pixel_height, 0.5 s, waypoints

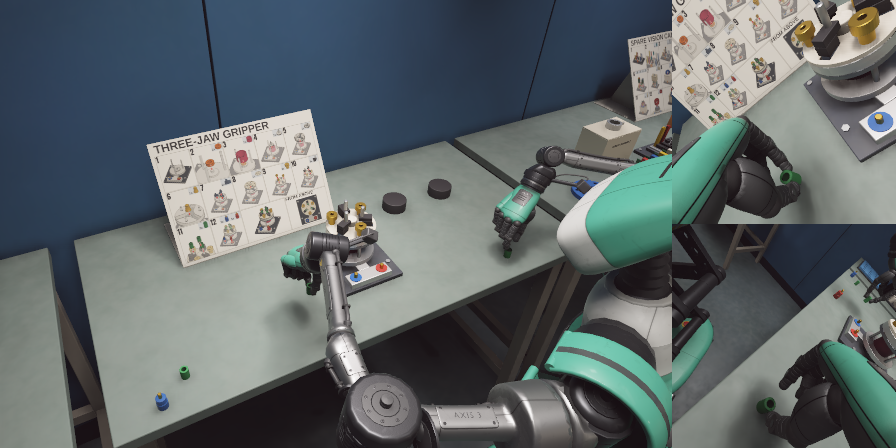R 453 789 941, 0 100 0, -73 0 -68, 16, tips 15 25 124, 15 69 126, 6 44 74, -10 40 66, -21 39 60. L -39 764 755, 0 100 1, 47 0 -88, 4, tips 15 -32 124, 16 -57 126, 7 -44 66, -10 -41 59, -22 -40 53. Base. Camera 840, 1 62 78, 100 -2 0

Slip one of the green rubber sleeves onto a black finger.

R511240051500500500499t500500500i500500500m500500499r500500500l500500500 L332208190501500499496t500493498i501506498m500500500r500500500l500500500
